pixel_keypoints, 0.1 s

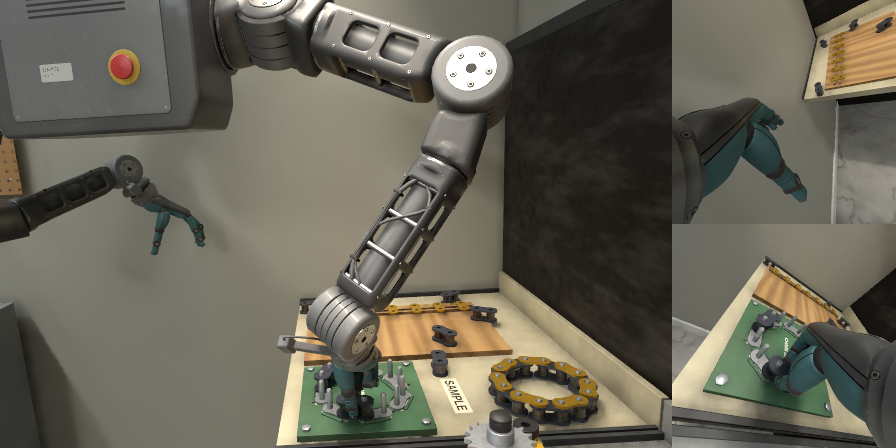R 30 291 740, 7 97 23, 22 -24 95, 1, tips 15 35 124, 16 59 125, 7 45 63, -10 43 56. L -397 56 1161, 6 98 18, -79 15 -59, 96, tips 15 12 123, 21 -106 124, 4 -106 125, -13 -107 122. Base. Camera 456, -5 -98 -18

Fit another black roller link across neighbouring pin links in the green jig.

R513667500516773503519763497t500499500i500501500m500500500r500500500 L337461500t500500500i500500500m500500500r500500500 B500500500
